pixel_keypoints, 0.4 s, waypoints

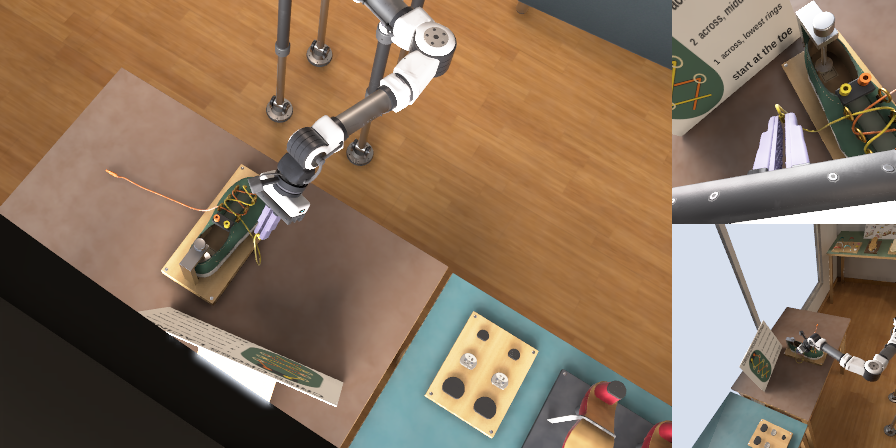R -153 15 1626, -44 73 52, -68 -65 34, 6. Base. Camera 1699, 8 -35 -93

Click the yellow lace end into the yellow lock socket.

R434428516411497511405489508 B500500500
